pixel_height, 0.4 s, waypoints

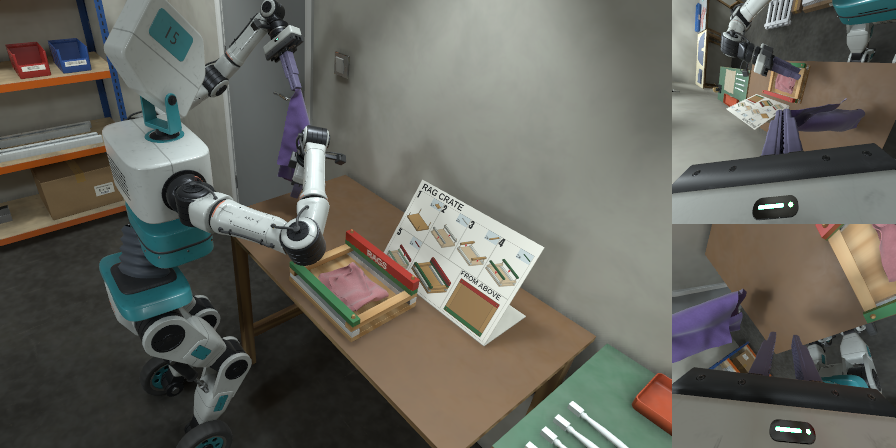R -88 695 1220, -22 84 49, -18 46 -87, 30. L -106 454 1436, 32 71 -63, -71 62 34, 2. Base. Camera 941, 2 56 83, 100 -4 0

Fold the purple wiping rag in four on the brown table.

R296188246500500500500 L294085487499500501501 B500500500
